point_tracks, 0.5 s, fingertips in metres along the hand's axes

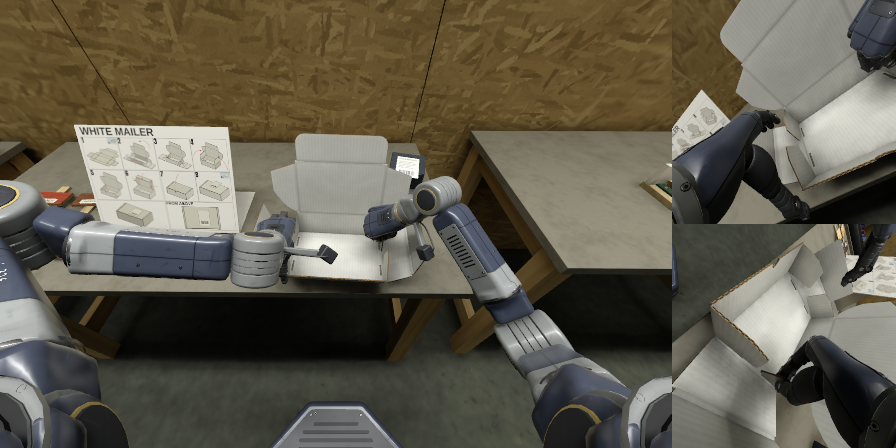R 123 38 686, 20 34 92, -98 7 19, 0, tips 13 38 124, 18 50 125, 6 50 124, -10 43 56, -22 42 51. L -113 62 589, -8 53 85, 1 85 -53, 96, tips 15 24 117, 21 -117 118, 4 -117 119, -13 -118 115, -28 -114 95. Base. Head 0 48. Camera 590, 0 -67 -74
0: (378.1, 222.1, 0.576)
1: (383.9, 236.8, 0.684)
2: (376.5, 237.3, 0.688)
3 thumb: (0.013, 0.038, 0.124)
4 index: (0.018, 0.050, 0.125)
5 middle: (0.006, 0.050, 0.124)
6 ring: (-0.010, 0.043, 0.056)
7 little: (-0.022, 0.042, 0.051)
10: (281.6, 222.4, 0.487)
11: (284.2, 273.2, 0.558)
12: (288.9, 228.2, 0.619)
13 thumb: (0.015, 0.024, 0.117)
14 index: (0.021, -0.117, 0.118)
15 middle: (0.004, -0.117, 0.119)
16 ring: (-0.013, -0.118, 0.115)
17 little: (-0.028, -0.114, 0.095)
base: (0.000, 0.000, 0.000)
head: (0.000, 0.836)

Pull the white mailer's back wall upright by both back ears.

0: (377.8, 222.7, 0.579)
1: (383.7, 237.5, 0.687)
2: (376.3, 238.0, 0.690)
3 thumb: (0.016, 0.065, 0.112)
4 index: (0.019, 0.036, 0.120)
5 middle: (0.006, 0.045, 0.121)
7 little: (-0.021, 0.042, 0.051)
10: (283.5, 229.8, 0.528)
11: (285.5, 276.3, 0.598)
12: (288.6, 233.9, 0.660)
13 thumb: (0.016, 0.024, 0.116)
14 index: (0.022, -0.117, 0.117)
17 little: (-0.028, -0.115, 0.095)
